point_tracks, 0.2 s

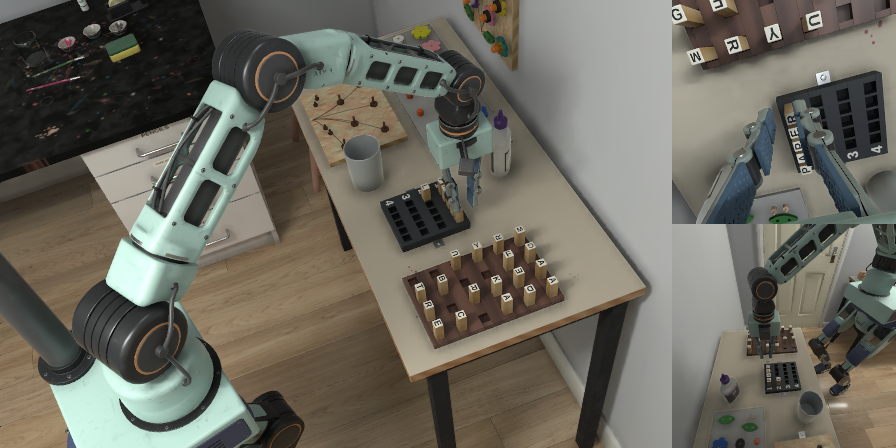R 231 -47 1339, 17 63 76, -94 33 -6, 22. Base. Camera 1126, -17 -62 -76
0: (459.5, 150.7, 1.248)
1: (473.0, 193.2, 1.340)
2: (451.4, 200.9, 1.338)
base: (0.000, 0.000, 0.000)

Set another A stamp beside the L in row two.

0: (491.2, 169.9, 1.209)
1: (503.0, 212.3, 1.301)
2: (480.7, 220.2, 1.299)
